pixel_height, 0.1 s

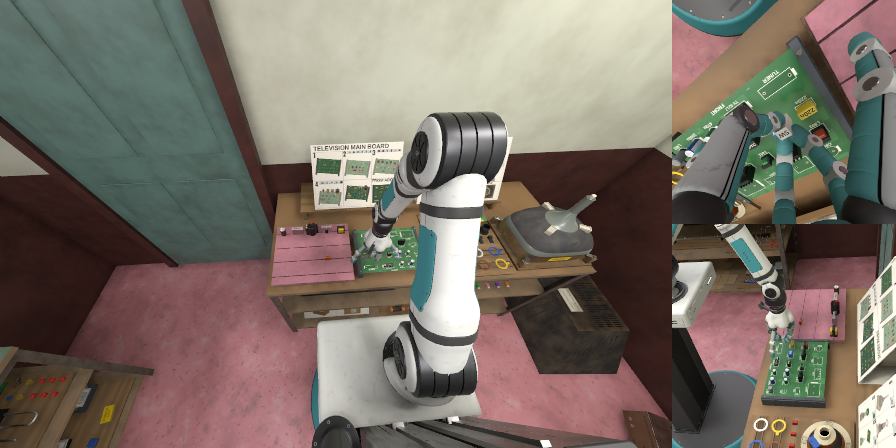R 156 799 463, -1 100 0, -7 0 100, 8, tips 0 -12 146, 90 -29 144, 7 10 145, -6 10 146, -89 -29 145. Base. Camera 909, 0 79 61, 100 0 0

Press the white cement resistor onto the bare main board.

R386250109500500499492t500524483i500500500m490483487r510481486l500500500
